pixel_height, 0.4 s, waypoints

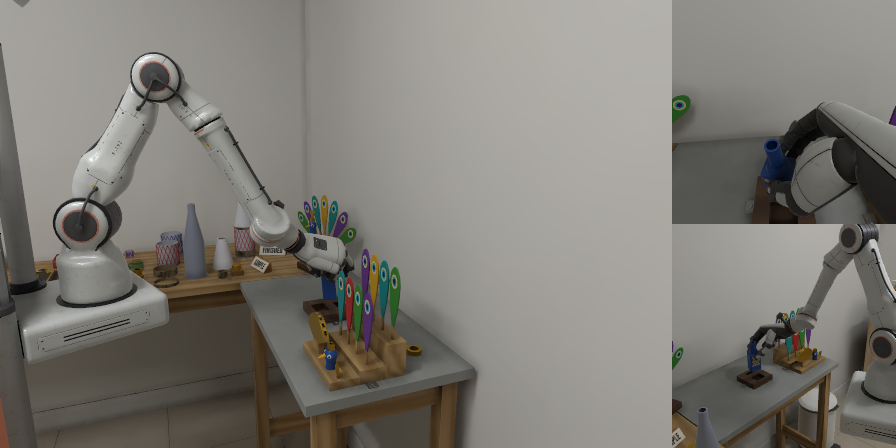R -25 442 1288, 2 78 62, 100 -6 4, 33, tips 21 39 176, 34 94 178, 9 94 178, -14 61 80, -31 59 72. Base. Camera 578, 0 23 97, 100 0 0

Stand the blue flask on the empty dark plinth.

R319272133500471499485t504538487i497480494m499481493r500500500l500500500 B500500500
